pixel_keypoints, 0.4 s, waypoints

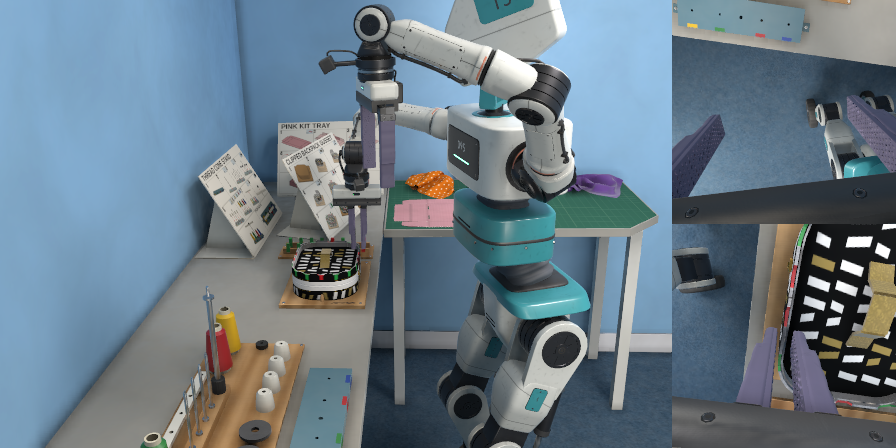R 62 55 1871, 4 94 34, -100 1 9, 16. L 76 -97 1236, 4 94 34, -18 -32 93, 128. Base. Camera 790, -4 -94 -34

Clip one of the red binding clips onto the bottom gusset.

R521454508530514510514516506 L539321500 B500500500
